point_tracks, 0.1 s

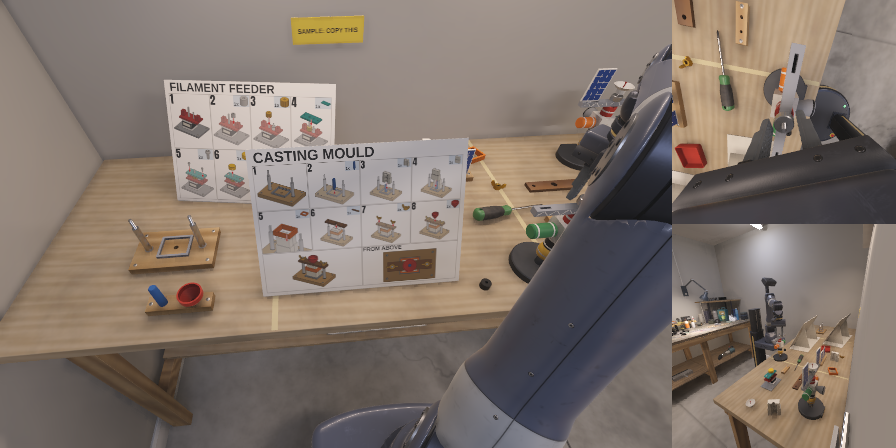R 453 -44 593, 1 67 74, 54 62 -57, 35. Base. Head -5 47. Camera 1510, 0 -68 -73
0: (628.7, 141.9, 0.504)
1: (570.9, 190.2, 0.609)
2: (600.8, 207.9, 0.577)
base: (0.000, 0.000, 0.000)
head: (-0.087, 0.820)

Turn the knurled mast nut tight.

0: (629.4, 141.7, 0.504)
1: (571.2, 190.0, 0.609)
2: (601.1, 207.7, 0.577)
head: (-0.086, 0.820)
